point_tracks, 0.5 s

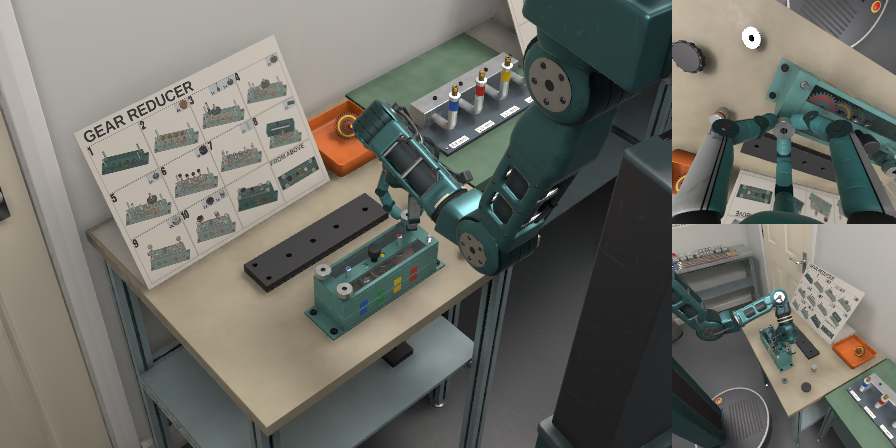R 125 -15 1632, 1 70 71, -81 42 -40, 19, tips 0 -18 152, 15 9 152, -16 9 151. Base. Camera 1243, -1 -71 -71
0: (410.5, 162.1, 1.547)
1: (415.9, 209.7, 1.640)
2: (398.3, 218.9, 1.624)
3: (0.000, -0.018, 0.152)
4: (0.015, 0.009, 0.152)
5: (-0.016, 0.009, 0.151)
base: (0.000, 0.000, 0.000)

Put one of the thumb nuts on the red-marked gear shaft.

0: (410.2, 162.5, 1.547)
1: (416.0, 209.9, 1.641)
2: (397.4, 219.4, 1.624)
3: (0.000, -0.019, 0.152)
4: (0.016, 0.009, 0.152)
5: (-0.017, 0.009, 0.151)
